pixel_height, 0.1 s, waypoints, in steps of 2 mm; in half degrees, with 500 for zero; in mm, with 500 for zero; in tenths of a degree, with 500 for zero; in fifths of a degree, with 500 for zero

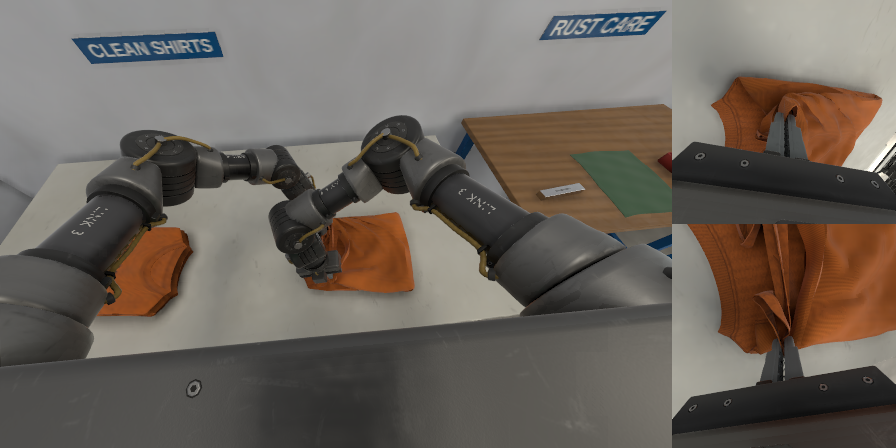R -25 672 242, 20 98 5, 98 -21 7, 4. L -31 673 430, 37 93 3, 92 -37 6, 3. Base. Head -5 58. Camera 735, 0 85 53, 100 0 0

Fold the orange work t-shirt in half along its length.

R326274028500500498498 L325222027500500498498 B500500500 E497502
